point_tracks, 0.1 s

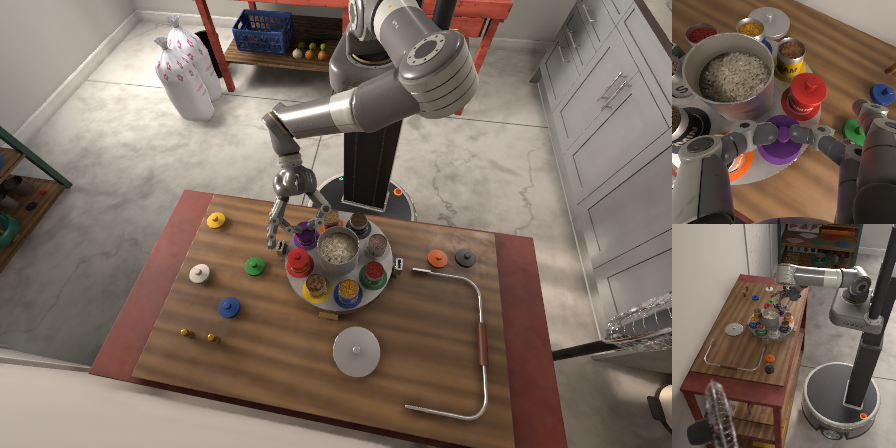R -84 18 825, 17 95 28, -96 22 -18, 11, tips 0 -19 157, 30 93 177, 0 15 159, -30 93 177. Base. Camera 834, -2 -50 -87
0: (294.9, 186.4, 0.792)
1: (309.6, 228.4, 0.828)
2: (298.3, 231.1, 0.823)
3: (0.000, -0.019, 0.157)
4: (0.030, 0.093, 0.177)
5: (0.000, 0.015, 0.159)
6: (-0.030, 0.093, 0.177)
base: (0.000, 0.000, 0.000)

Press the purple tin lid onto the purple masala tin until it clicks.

0: (295.8, 189.9, 0.805)
1: (308.1, 231.6, 0.840)
2: (301.0, 233.2, 0.837)
3: (0.000, -0.012, 0.154)
4: (0.030, 0.094, 0.177)
5: (0.000, 0.004, 0.154)
6: (-0.030, 0.094, 0.177)
